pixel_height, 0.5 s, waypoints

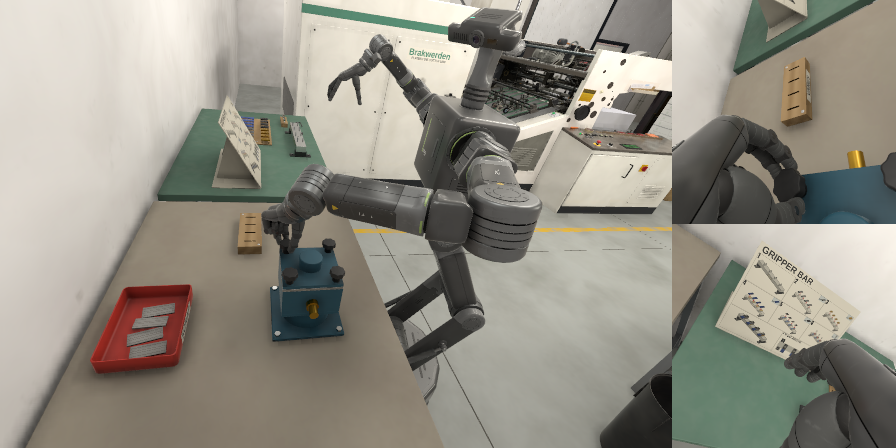R 72 275 1329, 0 100 0, -100 0 2, 96, tips 15 -12 123, 21 106 124, 4 106 125, -13 107 122, -28 104 102. L -55 460 607, 0 100 0, 58 0 -81, 23, tips 16 -29 124, 24 -66 125, 6 -67 125, -10 -43 56, -22 -42 51. Base. Camera 641, 7 54 84, 99 -13 0

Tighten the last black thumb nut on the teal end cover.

R344099365500500500500 L285243178501611499485t503467486i497518494m499516494r500500500l500500500 B500500500
